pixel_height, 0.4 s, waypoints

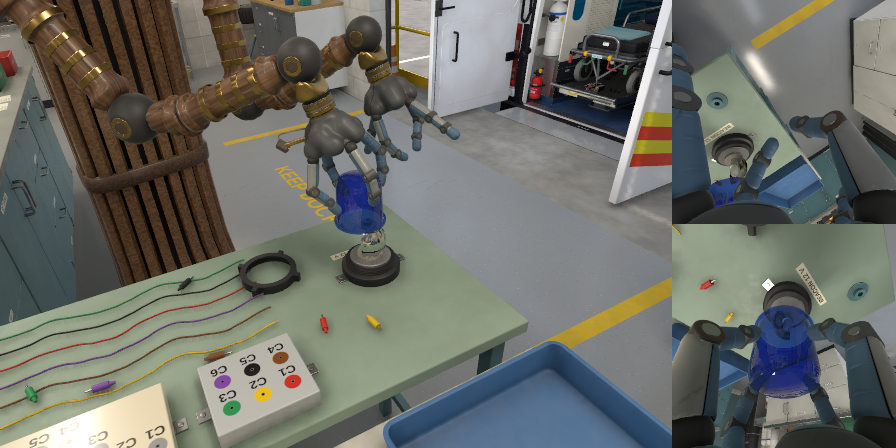R 12 467 854, 33 94 -8, 81 -23 53, 93, tips 0 -56 179, 57 0 179, 0 56 178, -56 0 178. L 146 470 1064, 35 92 -19, 71 -12 70, 30, tips 0 24 179, 146 0 158, 0 -25 179, -146 0 157. Camera 667, -4 53 85, 100 7 0

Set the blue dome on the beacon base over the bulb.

R366194191500500499485t500512497i482500495m500483496r517500496 L408148197500500500499t500500500i500500500m500500500r500500500
